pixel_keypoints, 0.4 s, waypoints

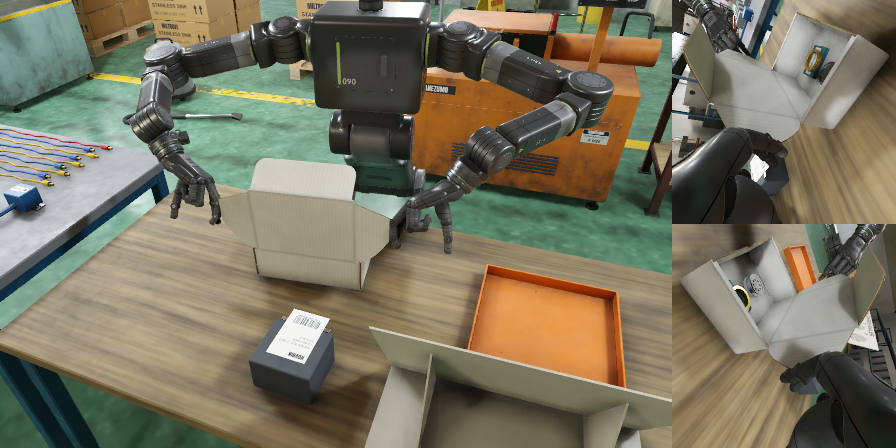R -313 -18 1104, -8 99 15, 97 11 -23, 86, tips 15 -5 124, 23 97 127, 6 94 126, -10 40 66, -22 39 60. L 171 40 993, -9 98 15, 97 12 -21, 86, tips 15 5 125, 24 -99 126, 6 -94 126, -10 -40 66, -22 -39 59. Base. Camera 778, -4 -81 -59

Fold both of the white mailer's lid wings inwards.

R366403506341479507387487506t500500500i501505498m501508499r500500500l500500500 L589435510610529509555518511t500500500i500500500m501492498r500500498l501500499 B500500500
